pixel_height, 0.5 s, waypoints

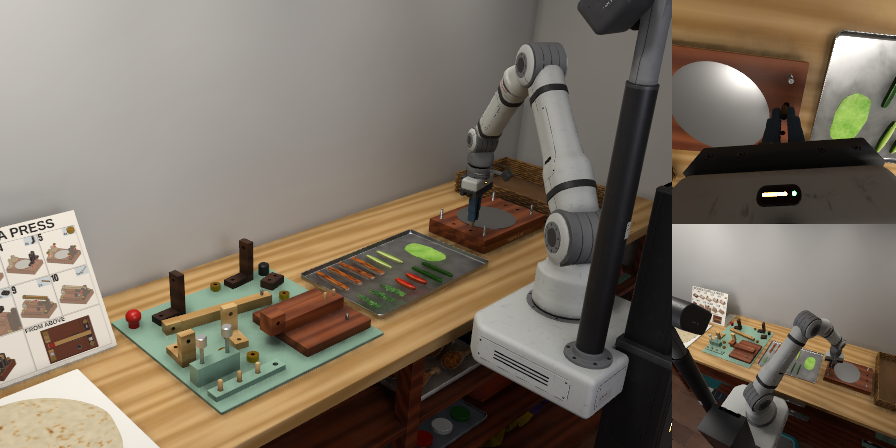R 416 802 1944, 0 100 0, -58 0 -82, 9. Base. Camera 890, 2 40 92, 100 -4 0

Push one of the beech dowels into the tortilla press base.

R471220074500500499491 B500500500
